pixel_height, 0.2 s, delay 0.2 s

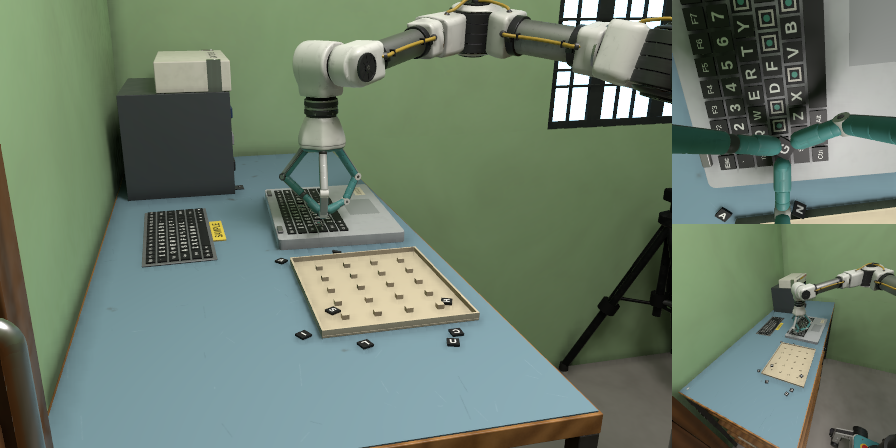R -26 392 1132, 0 100 0, 90 0 -43, 13, tips 0 -9 165, 13 5 168, -13 6 168. Base. Camera 415, 0 33 95, 100 0 0

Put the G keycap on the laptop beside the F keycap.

R314215014500428501487t500501499i494499497m506498497 B500500500
